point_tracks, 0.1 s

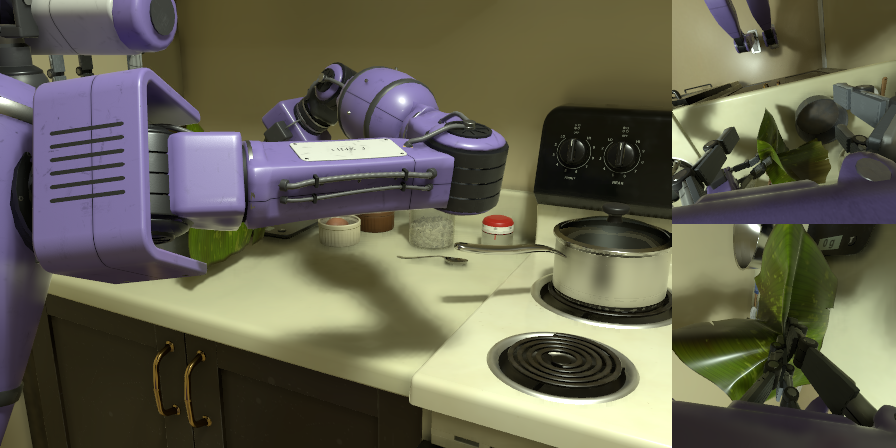R -157 -95 1218, -68 48 56, 54 84 -7, 0. L -357 -199 1057, 2 96 29, -86 -13 50, 128. Camera 452, -2 -96 -29
0: (290.2, 133.1, 1.151)
1: (244.2, 165.4, 1.219)
2: (250.1, 174.7, 1.217)
10: (95.4, 13.7, 1.022)
11: (73.1, 92.7, 1.094)
12: (138.8, 96.5, 1.020)

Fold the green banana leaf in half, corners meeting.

0: (297.2, 151.6, 1.153)
1: (249.3, 179.3, 1.221)
2: (254.8, 189.0, 1.220)
10: (95.6, 13.5, 1.022)
11: (73.2, 92.6, 1.094)
12: (139.0, 96.5, 1.020)
